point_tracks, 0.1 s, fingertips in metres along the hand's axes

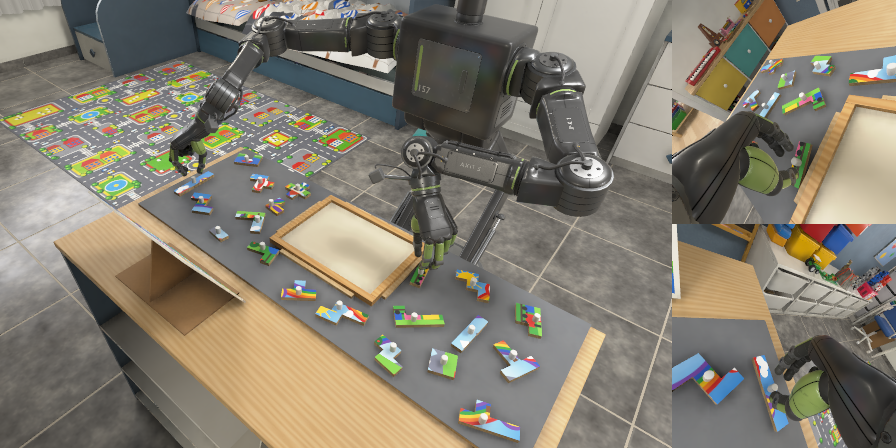R -380 -144 1188, -2 76 64, -99 5 -9, 22, tips 15 28 124, 24 66 125, 6 66 125, -10 40 66, -21 39 60. L 184 71 958, -2 76 65, -29 -62 73, 22, tips 15 -28 125, 24 -65 126, 6 -66 125, -10 -40 66, -21 -39 60. Base. Camera 732, 3 -76 -65
0: (182.0, 127.4, 1.111)
1: (199.1, 168.0, 1.190)
2: (182.7, 168.6, 1.186)
3 thumb: (0.015, 0.028, 0.124)
4 index: (0.024, 0.066, 0.125)
5 middle: (0.006, 0.066, 0.125)
6 ring: (-0.010, 0.040, 0.066)
7 little: (-0.021, 0.039, 0.060)
10: (430.2, 212.8, 0.880)
11: (417.2, 250.0, 0.973)
12: (425.8, 263.4, 0.943)
13 thumb: (0.015, -0.028, 0.125)
14 index: (0.024, -0.065, 0.126)
15 middle: (0.006, -0.066, 0.125)
16 ring: (-0.010, -0.040, 0.066)
17 little: (-0.021, -0.039, 0.060)
base: (0.000, 0.000, 0.000)

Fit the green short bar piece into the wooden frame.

0: (180.9, 127.7, 1.115)
1: (198.1, 168.2, 1.194)
2: (181.7, 168.8, 1.191)
6 ring: (-0.010, 0.040, 0.067)
7 little: (-0.021, 0.039, 0.059)
10: (430.2, 212.8, 0.880)
11: (417.1, 250.0, 0.973)
12: (425.7, 263.4, 0.943)
13 thumb: (0.015, -0.028, 0.124)
15 middle: (0.007, -0.066, 0.125)
17 little: (-0.021, -0.040, 0.060)
